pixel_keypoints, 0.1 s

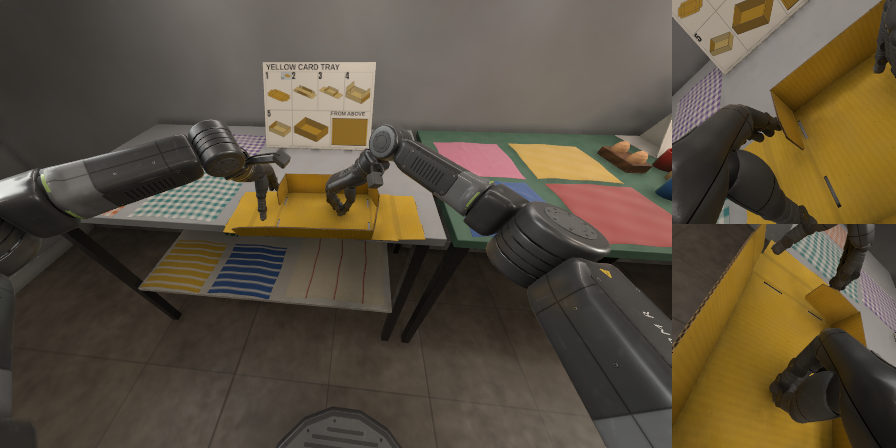R 13 -35 614, 2 71 71, -97 -15 18, 0, tips 13 41 124, 21 47 124, 4 49 125, -12 51 122, -28 90 109. L -175 -62 589, 2 70 71, -6 71 -70, 96, tips 15 13 123, 21 -105 124, 4 -106 125, -13 -106 122, -28 -104 102. Base. Head 6 36. Camera 1268, -2 -71 -71

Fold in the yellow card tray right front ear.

R504429516507485513500484513t503512496i500497499m500498499r500500500l500500500 L428402501434487500444445500t500500500i500500500m500500500r500500500l500501501 B500500500
